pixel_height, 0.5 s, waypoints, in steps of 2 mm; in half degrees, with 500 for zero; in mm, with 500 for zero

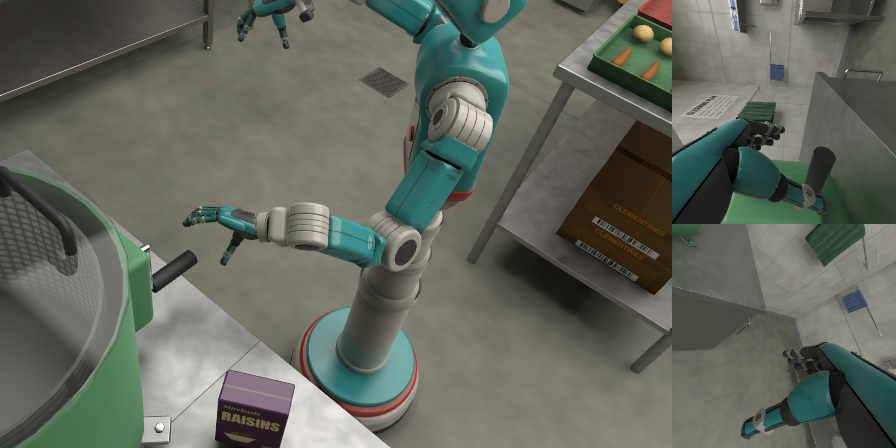R -27 539 918, 0 100 0, -100 0 5, 63, tips 10 -8 81, 14 69 82, 3 70 83, -8 70 80, -19 69 68. L -69 697 591, -62 75 -24, 72 42 -55, 63, tips 10 8 81, 14 -69 82, 3 -70 83, -8 -70 80, -19 -69 68. Camera 1698, 13 72 68, 98 -18 0

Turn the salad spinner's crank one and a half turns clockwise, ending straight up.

R263039579500500500500 L197252488500500500490t500492501i500508501m500507500r500508500l500505503
